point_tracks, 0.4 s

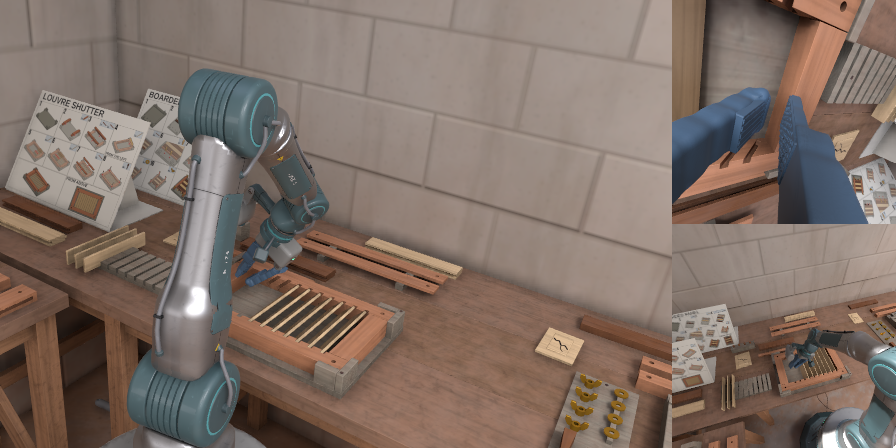R -194 103 1347, -54 61 58, -67 -73 13, 14. Base. Camera 761, 10 -90 -42
0: (270.9, 237.8, 1.277)
1: (248.9, 277.4, 1.344)
2: (238.4, 265.5, 1.349)
base: (0.000, 0.000, 0.000)

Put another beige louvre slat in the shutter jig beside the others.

0: (222.7, 221.3, 1.317)
1: (210.0, 265.4, 1.381)
2: (199.0, 255.4, 1.388)
